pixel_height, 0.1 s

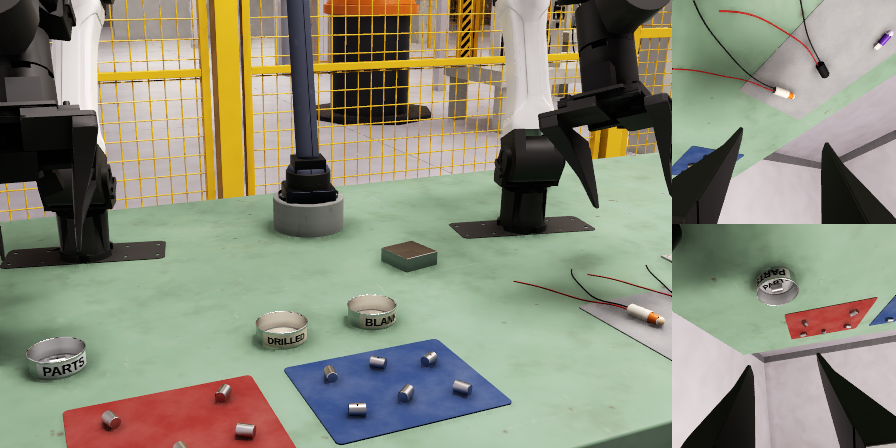R -263 223 641, 26 71 -66, 92 1 38, 60. L 315 213 780, 2 86 -51, 81 -31 -50, 75. Camera 337, 0 31 95, 100 0 0

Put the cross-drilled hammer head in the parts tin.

R041238113504500501499
